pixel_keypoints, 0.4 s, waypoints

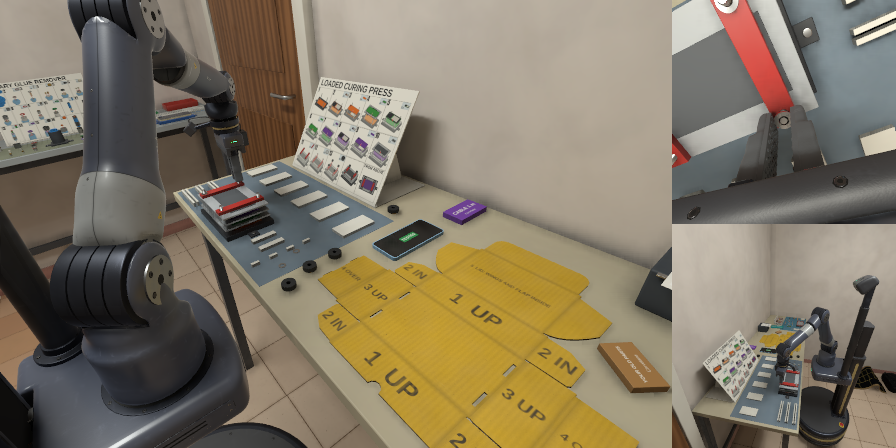R -264 -130 949, 7 86 51, -49 -42 77, 14. Base. Camera 445, -7 -86 -51

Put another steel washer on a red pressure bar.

R392364504403432507400427500 B500500500
